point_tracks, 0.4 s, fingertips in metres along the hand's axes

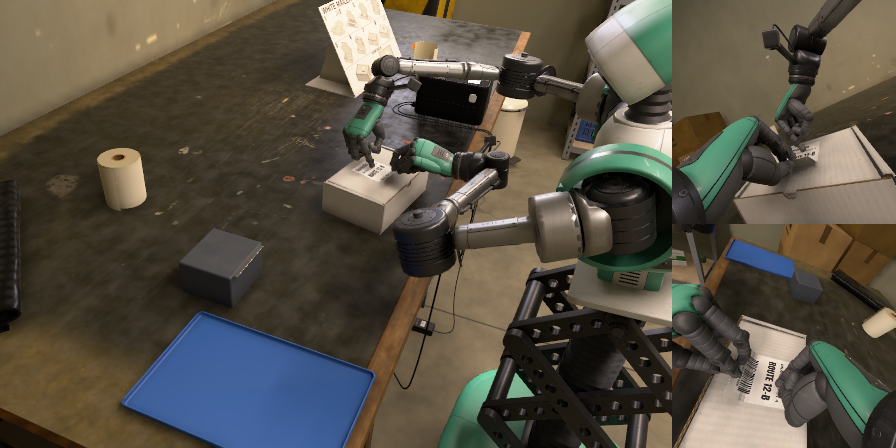R 82 -144 1325, 18 85 49, -73 45 -52, 0, tips 21 44 80, 18 47 124, 6 44 74, -10 40 66, -22 38 60. L 145 -130 1280, -63 31 71, 68 67 31, 0, tips 15 -38 124, 24 -47 125, 6 -53 125, -10 -42 56, -22 -42 51. Base. Camera 748, 5 -81 -59
0: (362.0, 113.6, 1.267)
1: (372.8, 160.2, 1.331)
2: (366.9, 163.5, 1.320)
3 thumb: (0.021, 0.044, 0.080)
4 index: (0.018, 0.047, 0.124)
5 middle: (0.006, 0.044, 0.074)
6 ring: (-0.010, 0.040, 0.066)
7 little: (-0.022, 0.038, 0.060)
10: (438.6, 144.0, 1.195)
11: (401.3, 168.8, 1.283)
12: (395.6, 162.7, 1.277)
13 thumb: (0.015, -0.038, 0.124)
14 index: (0.024, -0.047, 0.125)
15 middle: (0.006, -0.053, 0.125)
16 ring: (-0.010, -0.042, 0.056)
17 little: (-0.022, -0.042, 0.051)
base: (0.000, 0.000, 0.000)

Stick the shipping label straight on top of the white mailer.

0: (362.5, 110.1, 1.263)
1: (373.4, 157.0, 1.327)
2: (367.5, 160.3, 1.316)
3 thumb: (0.021, 0.044, 0.081)
4 index: (0.017, 0.048, 0.125)
10: (438.5, 144.0, 1.195)
11: (401.2, 168.8, 1.284)
12: (395.6, 162.7, 1.277)
13 thumb: (0.018, -0.049, 0.121)
14 index: (0.022, -0.041, 0.122)
15 middle: (0.006, -0.048, 0.123)
16 ring: (-0.010, -0.043, 0.056)
17 little: (-0.021, -0.042, 0.051)
